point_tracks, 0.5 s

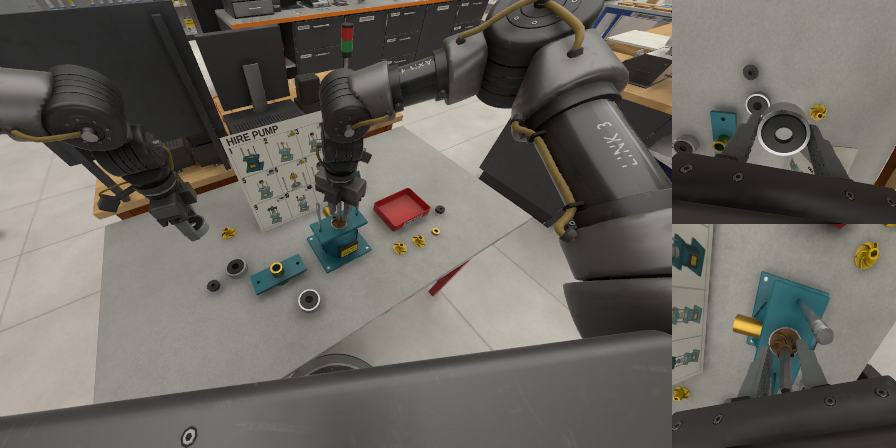R 10 -30 592, 0 61 79, 87 40 -30, 31. L -344 4 540, 0 61 79, -40 -73 56, 56. Base. Head -6 53. Camera 607, 0 -61 -79
0: (339.5, 176.6, 0.497)
1: (330.4, 208.0, 0.600)
2: (347.1, 215.4, 0.585)
10: (161.5, 188.2, 0.444)
11: (191.6, 213.5, 0.561)
12: (192.8, 236.6, 0.518)
base: (0.000, 0.000, 0.000)
head: (-0.112, 0.918)

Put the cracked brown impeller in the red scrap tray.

0: (339.4, 181.2, 0.508)
1: (334.3, 213.0, 0.607)
2: (343.0, 216.8, 0.599)
10: (174.2, 225.6, 0.532)
11: (198.0, 241.8, 0.646)
12: (198.8, 260.9, 0.609)
